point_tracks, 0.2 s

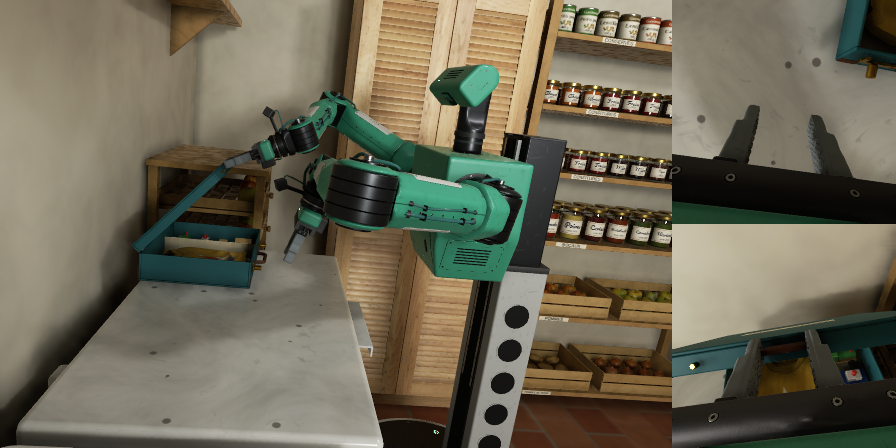R -282 -164 1318, -94 33 1, -7 -24 97, 40. L -108 70 1147, -45 87 18, -8 -24 97, 46. Base. Camera 473, 11 -97 -24
0: (271.7, 146.6, 1.317)
1: (227.9, 163.0, 1.289)
2: (230.9, 160.3, 1.347)
10: (311.1, 207.5, 1.125)
11: (288.6, 248.8, 1.179)
12: (288.3, 257.3, 1.115)
base: (0.000, 0.000, 0.000)

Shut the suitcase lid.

0: (279.0, 154.5, 1.323)
1: (235.7, 170.9, 1.297)
2: (238.1, 168.1, 1.351)
10: (311.2, 207.4, 1.125)
11: (288.6, 248.7, 1.179)
12: (288.3, 257.2, 1.115)
